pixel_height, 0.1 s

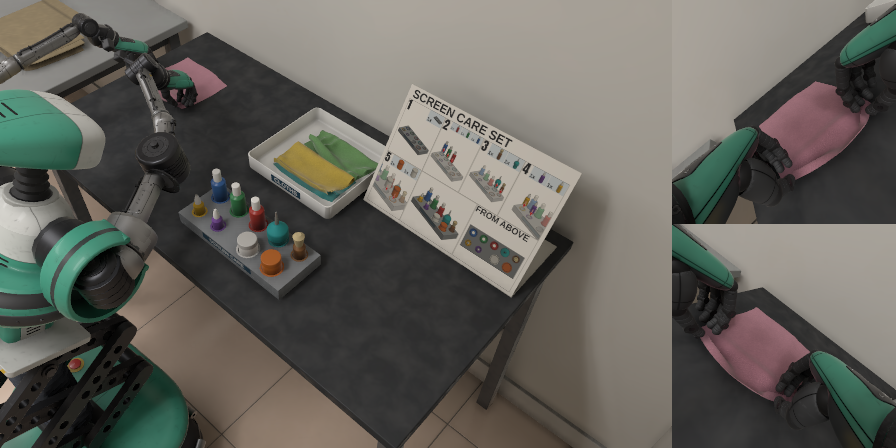R -436 1108 1431, -6 99 10, 57 -5 82, 6, tips 15 39 122, 21 59 125, 4 60 124, -12 56 121, -28 58 109. L -546 1109 1547, 10 99 -8, -82 4 -57, 9, tips 15 -36 123, 21 -60 125, 4 -60 125, -13 -56 122, -27 -58 109. Base. Camera 1124, 1 75 66, 100 -1 0

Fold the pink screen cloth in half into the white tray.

R177100016500500500499t500500500i500499500m500500500r500500500l500500500 L145076014500500500497t500498500i500501499m500501500r500501500l500501500 B500500500
